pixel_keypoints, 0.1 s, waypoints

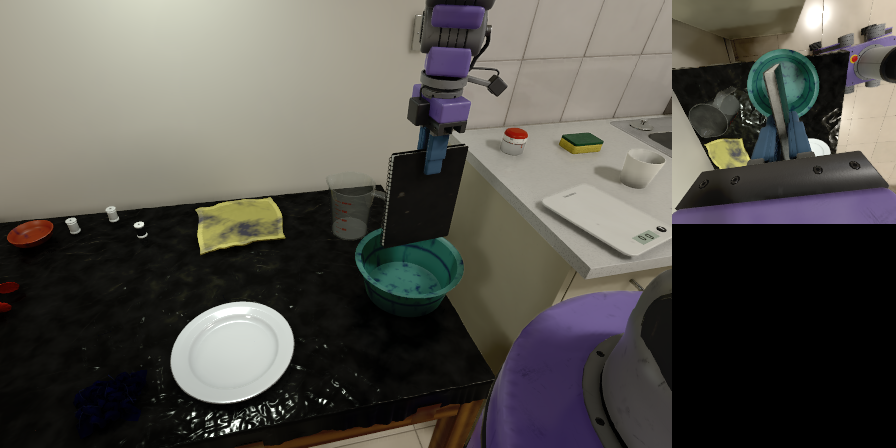R 160 -104 714, -2 80 60, 31 57 -76, 16. Camera 650, 3 -80 -60

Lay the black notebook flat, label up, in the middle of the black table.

R563295489542395480549403500
